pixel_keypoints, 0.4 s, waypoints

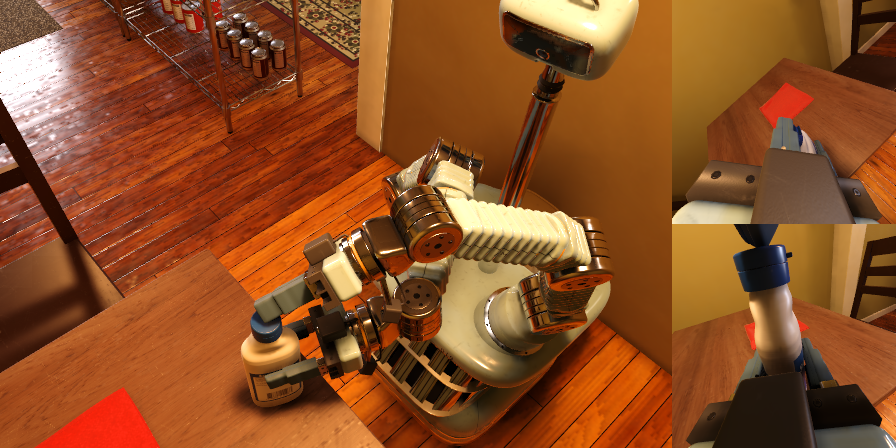R -93 194 834, -95 31 -9, -30 -74 60, 49. L -86 106 742, -87 47 14, 2 -25 97, 0. Camera 871, 0 -64 -77

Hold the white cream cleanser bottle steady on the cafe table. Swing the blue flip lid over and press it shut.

R513662500443756485425654514 L513550485431612491428623484
